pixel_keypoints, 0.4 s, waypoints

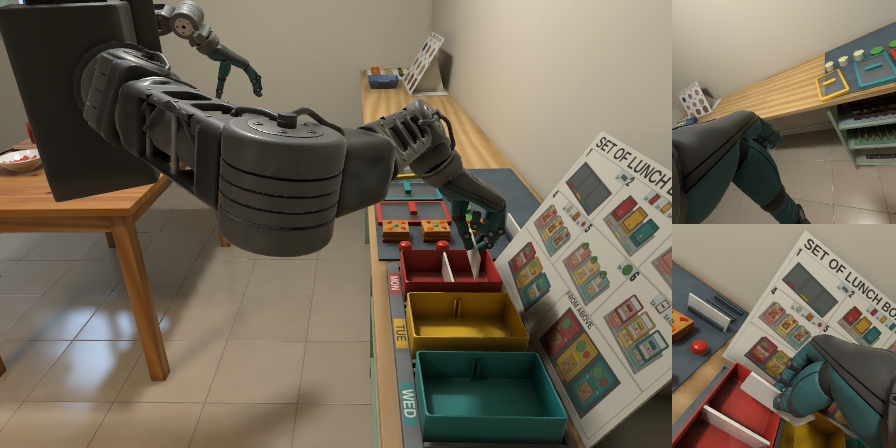R 227 30 785, 6 89 45, 100 -3 -7, 0, tips 15 40 125, 23 55 126, 6 54 126, -10 42 56. L -268 -355 1311, 3 90 44, -87 24 -43, 96, tips 15 12 123, 21 -106 124, 4 -106 125, -13 -107 122. Base. Camera 495, -3 -90 -44

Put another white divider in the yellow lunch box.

R635482361623594371636594370t501513495i499494498m500493496r500500500 L397238500382311500422303500 B500500500
